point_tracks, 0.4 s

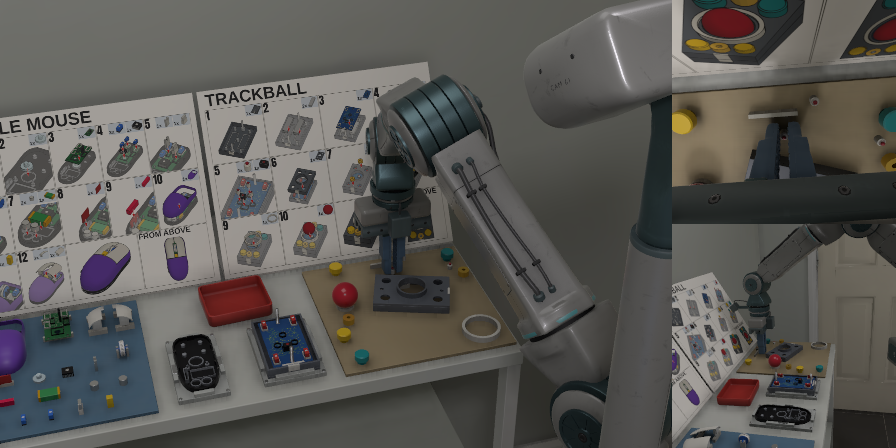R 89 64 1783, 2 84 54, 96 -16 22, 8. Camera 1857, -2 -84 -54
0: (391.6, 198.4, 1.719)
1: (382.8, 264.4, 1.780)
2: (399.3, 261.5, 1.786)

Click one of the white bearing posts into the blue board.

0: (391.6, 198.5, 1.719)
1: (384.2, 264.2, 1.781)
2: (397.8, 261.8, 1.786)
